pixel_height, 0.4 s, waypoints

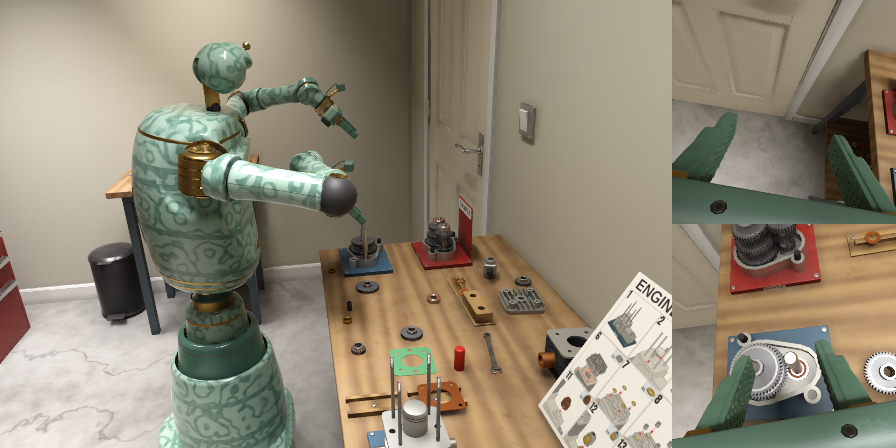R 33 529 1387, 64 76 13, 19 1 -98, 53. L 38 385 1833, 70 71 2, 3 0 -100, 79. Base. Camera 691, -2 37 93, 100 6 0

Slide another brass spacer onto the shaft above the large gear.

R353253110491462523500 L352131306500500500500 B500500500
